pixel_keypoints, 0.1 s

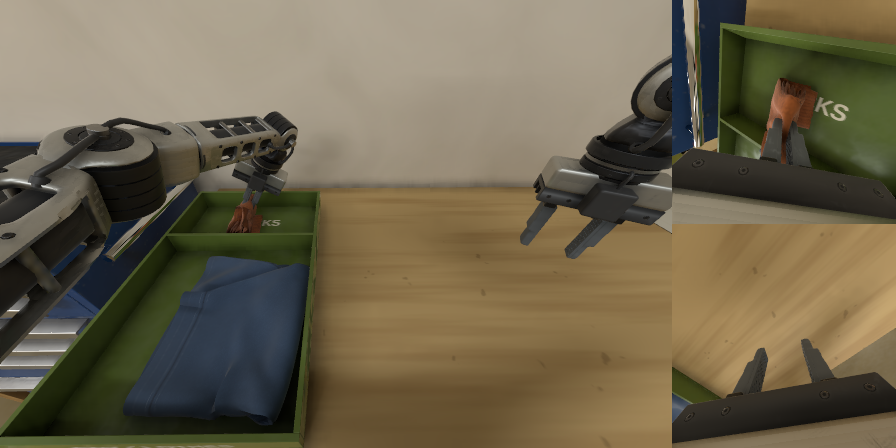R 330 28 345, 0 76 65, 88 31 -37, 48. L -225 -52 579, -51 67 54, 86 38 35, 8. Base. Head 0 40. Camera 1226, 0 -76 -65

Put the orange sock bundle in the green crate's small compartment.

R773419500 L437422521424478516416473520 B500500500
